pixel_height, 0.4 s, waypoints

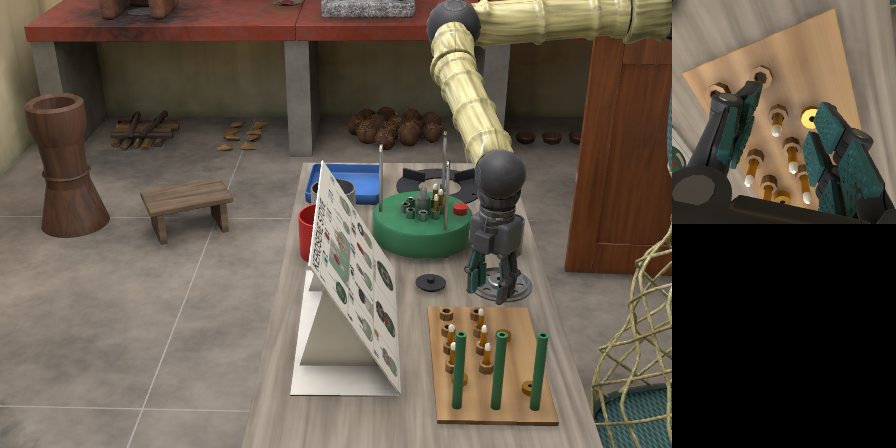R 277 838 1331, 0 100 1, 76 0 -65, 50. Camera 943, -1 47 88, 100 2 0

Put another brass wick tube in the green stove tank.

R487288103500498501500
